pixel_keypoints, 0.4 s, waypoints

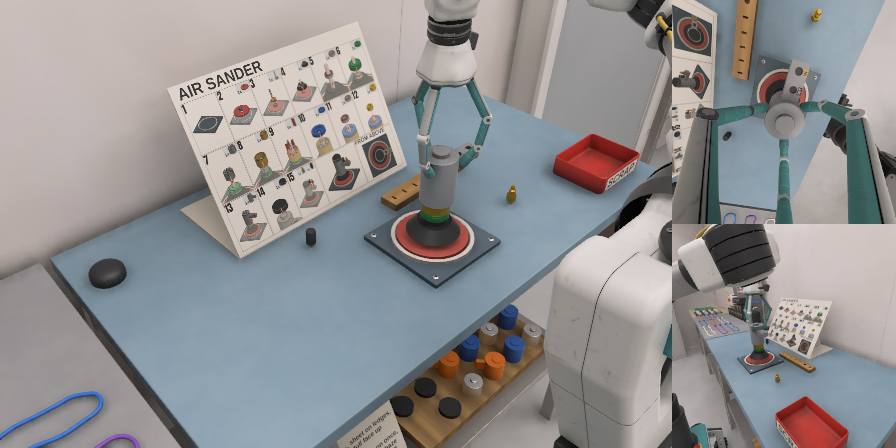R 165 -100 991, 5 78 62, 46 54 -71, 53, tips 0 -32 199, 29 17 199, -29 17 199. Base. Camera 705, -1 -78 -62

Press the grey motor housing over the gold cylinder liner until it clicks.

R604339528590424520611450531t500509498i484492496m514492497 B500500500
